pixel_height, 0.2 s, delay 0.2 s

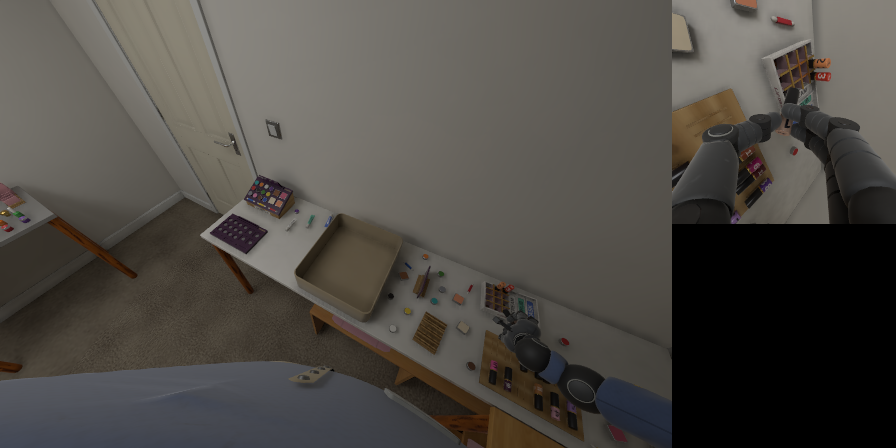R 634 853 250, 48 72 49, 56 -69 46, 4, tips 0 -14 176, 15 6 174, -15 19 178. Base. Camera 968, 0 76 65, 100 1 0

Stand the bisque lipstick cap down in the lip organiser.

R510308132467471475496t500514494i500498499m500482493 B500500500
